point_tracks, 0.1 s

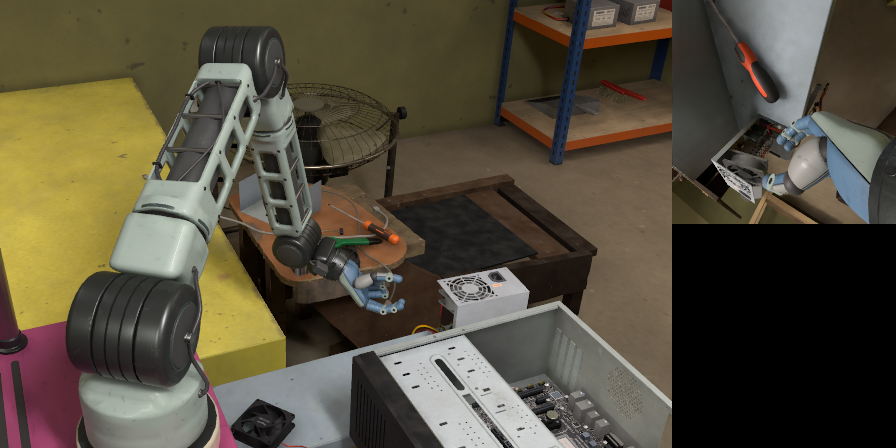R 118 131 1557, 98 -1 -19, 10 89 45, 41, tips 13 13 104, 20 66 105, 5 66 105, -8 34 56, -18 33 50. Camera 1453, 2 -86 -51
0: (334.9, 290.8, 1.580)
1: (395.1, 277.5, 1.543)
2: (397.2, 304.4, 1.571)
3: (0.013, 0.013, 0.104)
4: (0.020, 0.066, 0.105)
5: (0.005, 0.066, 0.105)
6: (-0.008, 0.034, 0.056)
7: (-0.018, 0.033, 0.050)

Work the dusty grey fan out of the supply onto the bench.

0: (343.5, 298.3, 1.577)
1: (403.8, 280.6, 1.548)
2: (406.5, 308.6, 1.571)
3: (0.012, 0.013, 0.104)
4: (0.020, 0.065, 0.105)
5: (0.005, 0.067, 0.105)
